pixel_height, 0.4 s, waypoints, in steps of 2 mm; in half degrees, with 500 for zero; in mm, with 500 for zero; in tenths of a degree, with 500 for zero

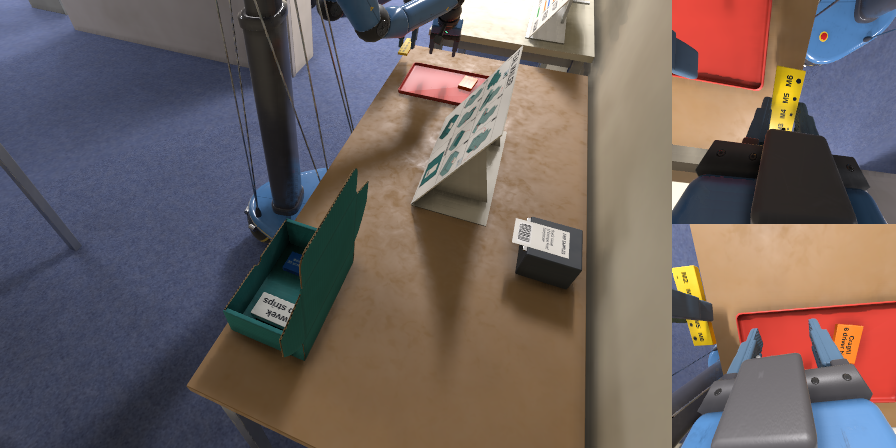R 377 656 1386, 11 93 36, 95 0 -30, 68. L 263 677 1480, -5 98 -18, -92 3 39, 35. Base. Camera 1547, 0 75 66, 100 0 0

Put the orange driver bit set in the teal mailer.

R472062446500529500500 L406043435500500500490 B500500500
